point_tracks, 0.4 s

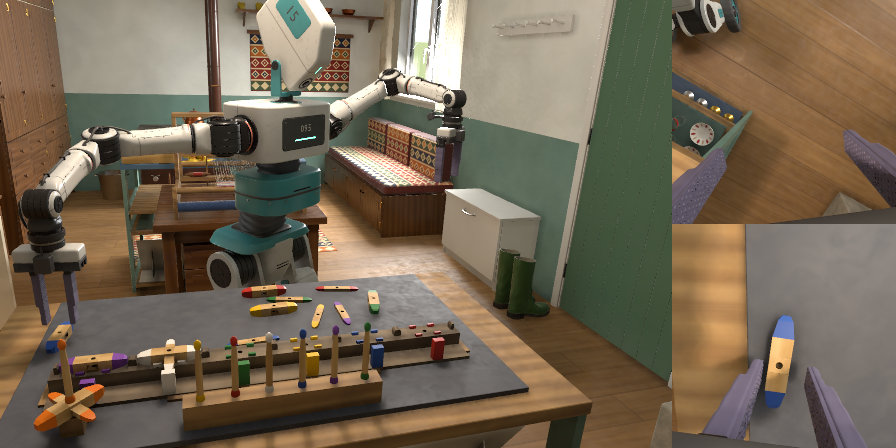R -606 205 1115, -2 95 31, 99 -2 13, 46. L 383 -168 1760, -3 95 31, 58 -23 78, 128. Base. Camera 630, 3 -95 -31
0: (50.9, 265.9, 1.078)
1: (42.9, 317.2, 1.110)
2: (74.9, 315.9, 1.119)
10: (449.2, 139.8, 1.723)
11: (454.2, 171.2, 1.817)
12: (436.6, 177.9, 1.702)
base: (0.000, 0.000, 0.000)

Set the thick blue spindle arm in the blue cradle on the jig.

0: (50.8, 268.6, 1.079)
1: (42.6, 319.7, 1.112)
2: (74.6, 318.5, 1.120)
10: (449.2, 139.8, 1.723)
11: (454.2, 171.2, 1.818)
12: (436.6, 178.0, 1.702)
